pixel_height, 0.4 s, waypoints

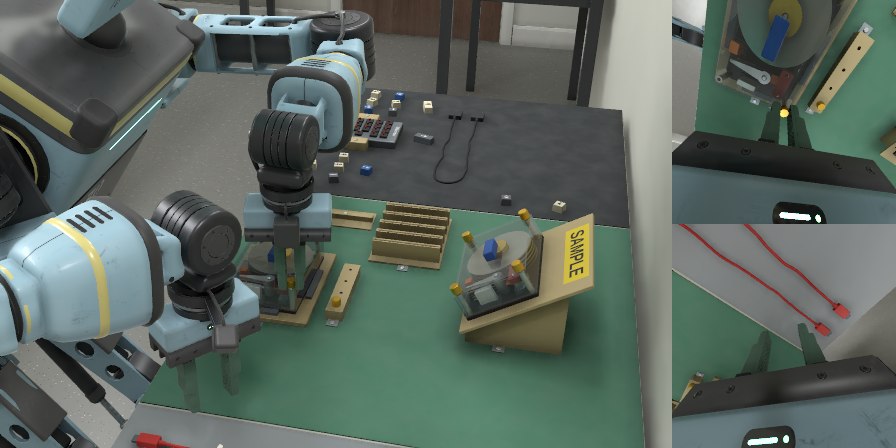R -142 693 798, 0 100 0, -81 0 -59, 39. L -63 703 1036, 1 100 1, 100 -1 -2, 12. Base. Camera 765, 0 51 86, 100 0 0

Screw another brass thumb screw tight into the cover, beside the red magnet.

R210390072500499500500 L289278063500501500510 B501500500
